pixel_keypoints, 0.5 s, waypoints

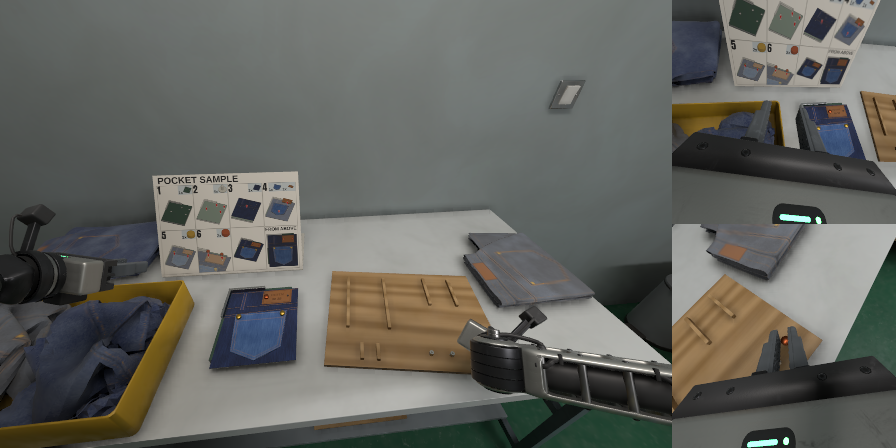R 331 246 520, 52 25 82, 72 39 -57, 12. L -393 79 476, 13 6 99, 99 10 -14, 36. Base. Camera 1361, 0 -82 -57

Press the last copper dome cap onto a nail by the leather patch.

R581657527567633543578637570 L215573500 B500500500
